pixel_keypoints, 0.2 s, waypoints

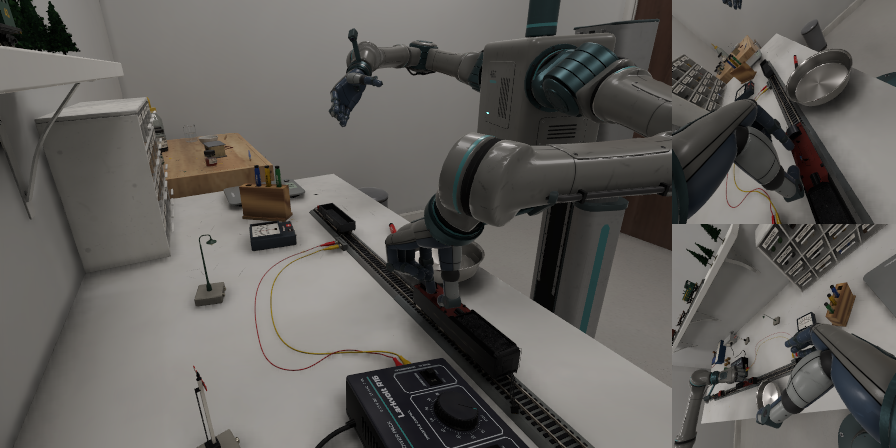R 48 -286 902, 35 52 -78, -81 58 3, 93, tips 15 -10 122, 21 103 119, 4 105 123, -13 105 119, -28 101 98. L 127 91 553, 4 91 41, 38 37 -85, 16, tips 15 -11 112, 21 -47 118, 7 -37 87, -9 -32 78, -19 -32 70. Camera 364, -5 -92 -38

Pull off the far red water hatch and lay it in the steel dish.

R502292500 L594479502596606505583589498t500500501i500500499m499501500r500500499l500500500
